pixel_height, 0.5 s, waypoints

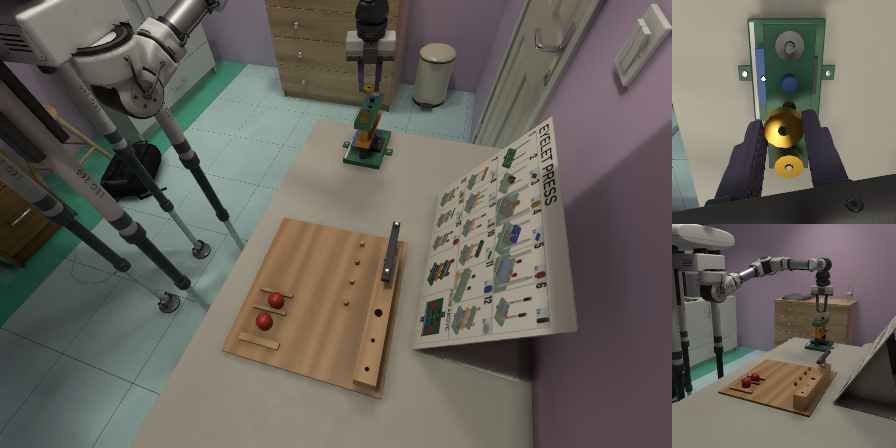R 65 437 753, 0 100 0, 100 0 -9, 28. Base. Camera 639, -4 81 59, 100 5 0

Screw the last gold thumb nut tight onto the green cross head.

R375078191500466500489 B500500500
